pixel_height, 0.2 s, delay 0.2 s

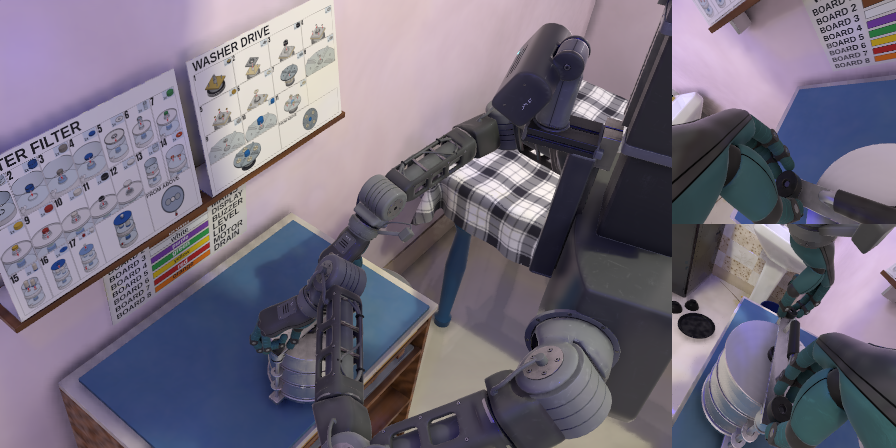R 87 1191 1066, 0 100 0, -79 0 -61, 30, tips 15 24 125, 23 69 125, 6 69 125, -10 40 66. L -33 1191 919, 0 100 0, 99 0 13, 30, tips 15 -24 125, 24 -70 126, 6 -69 126, -10 -40 66. Base. Camera 1390, 5 68 73, 100 -7 0

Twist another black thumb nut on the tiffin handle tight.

R338289199500507500478t500504500i500493500m500493500r500500500 L277343199500507500477t500493500i499506500m500506500r500499499 B500500500
